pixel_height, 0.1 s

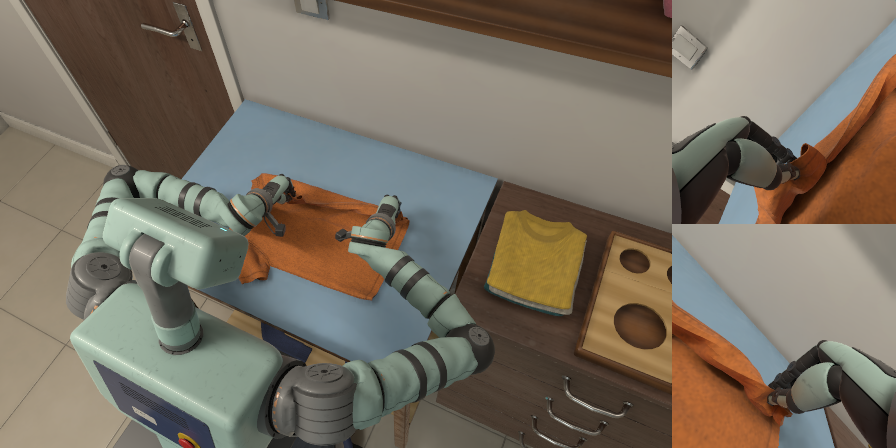R 28 1082 731, 16 92 36, 38 -39 84, 0, tips 12 33 105, 18 42 106, 3 40 106. L -216 1060 788, 17 92 35, -38 39 -84, 0, tips 13 -34 104, 18 -44 106, 3 -39 104. Base. Camera 1125, -8 83 55, 100 10 0

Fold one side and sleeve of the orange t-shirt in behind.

R390217035503500498500t506538477i496475485m502486491 L288201050504500499500t505465478i496528484m501509494 B500500500
